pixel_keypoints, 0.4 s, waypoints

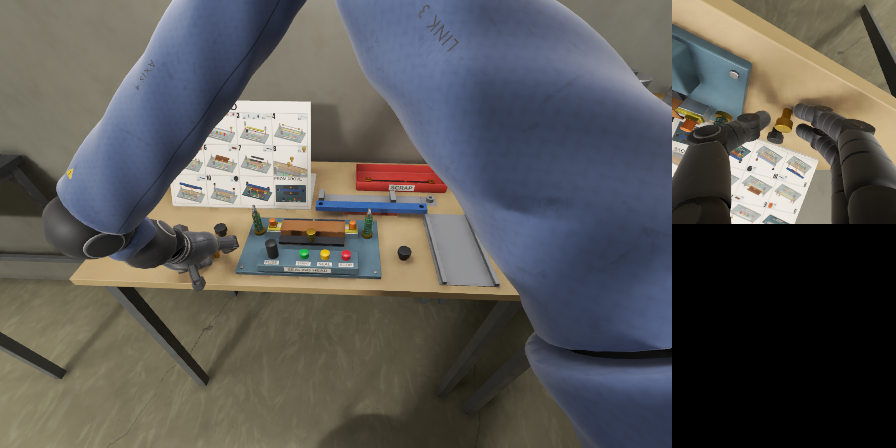R -299 72 710, -3 16 99, -94 34 -8, 31, tips 0 -29 176, 15 22 175, -15 28 178. Base. Head -4 43. Camera 572, 0 -72 -69

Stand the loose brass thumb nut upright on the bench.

R354537499390535500365549499t500499500i500525505m500501500 B500500500
